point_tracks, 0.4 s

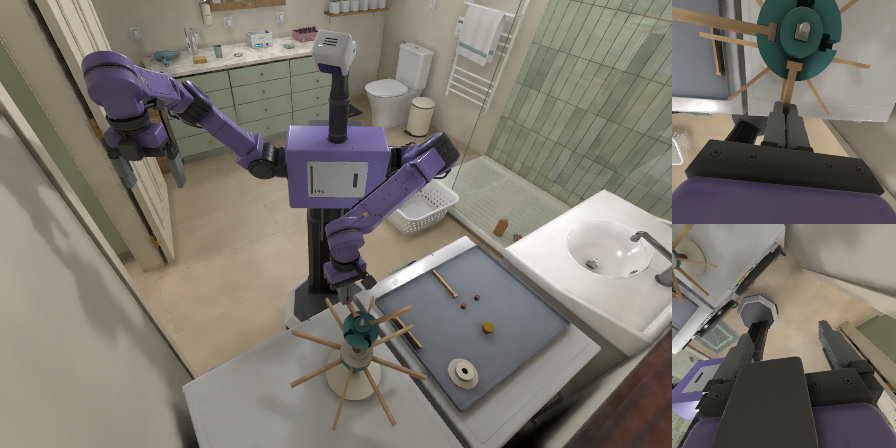R -387 -95 703, -4 71 70, -100 0 -6, 94. L 25 190 855, 2 79 61, -90 28 -33, 7. Base. Camera 1022, 4 -71 -70
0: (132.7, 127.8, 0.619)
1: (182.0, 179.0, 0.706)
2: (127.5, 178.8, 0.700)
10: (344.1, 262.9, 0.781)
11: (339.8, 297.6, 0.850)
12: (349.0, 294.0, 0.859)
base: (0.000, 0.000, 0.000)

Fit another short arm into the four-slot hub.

10: (343.9, 265.0, 0.787)
11: (340.9, 298.8, 0.857)
12: (347.6, 296.1, 0.863)
